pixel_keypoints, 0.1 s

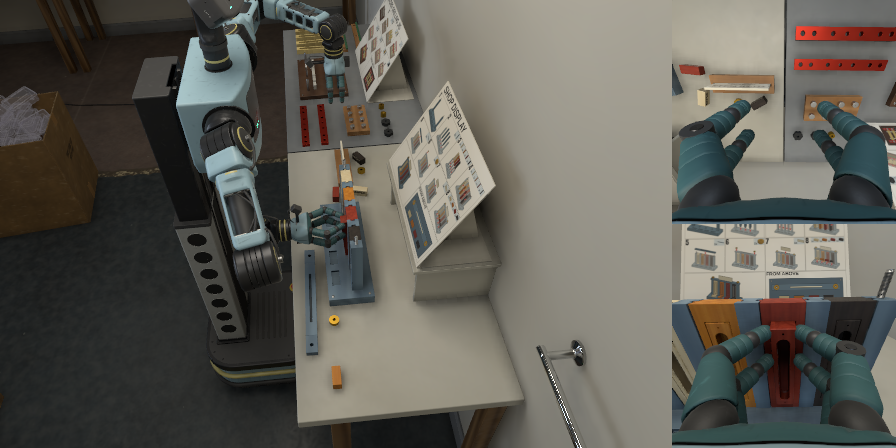R 11 4 1384, 100 -9 2, 8 73 -68, 21, tips 19 -19 130, 19 18 130, -19 18 130, -19 -19 130. L -3 -439 1695, 3 68 73, -9 -73 68, 69, tips 18 43 131, 19 -43 131, -19 -43 131, -19 43 131. Base. Camera 1180, -4 -68 -73

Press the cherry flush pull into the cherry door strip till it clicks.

R461507500505495496506506503t500516494i500473486m500475489r500525488 L497253500497292498499312502t500501500i500500500m500500500r500501500 B500500500
